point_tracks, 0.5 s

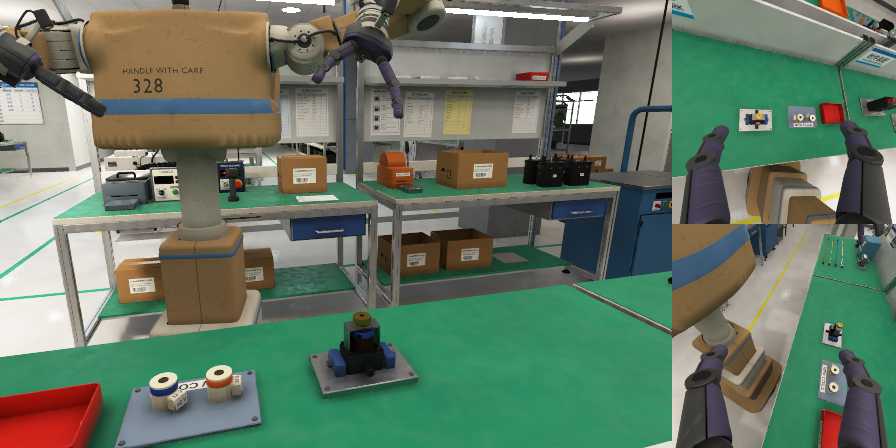R -405 -195 695, 70 48 52, 50 18 -85, 126, tips 0 -74 146, 0 74 147. L 39 -214 678, -16 90 -40, -90 -30 -31, 126, tips 0 75 146, 0 -74 147. Base. Camera 419, 0 -97 -25
0: (16.4, 58.1, 0.633)
1: (94.7, 109.6, 0.757)
2: (95.6, 104.4, 0.633)
3: (0.000, -0.074, 0.146)
4: (0.000, 0.074, 0.147)
10: (368.1, 40.1, 0.726)
11: (318.2, 74.8, 0.655)
12: (397.0, 109.7, 0.700)
13: (0.000, 0.075, 0.146)
14: (0.000, -0.074, 0.147)
base: (0.000, 0.000, 0.000)

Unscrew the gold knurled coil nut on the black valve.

0: (19.0, 57.5, 0.632)
1: (96.8, 109.2, 0.757)
2: (98.2, 104.2, 0.633)
10: (370.4, 40.6, 0.726)
11: (320.6, 75.1, 0.655)
12: (399.1, 110.4, 0.700)
base: (0.014, 0.099, 0.118)
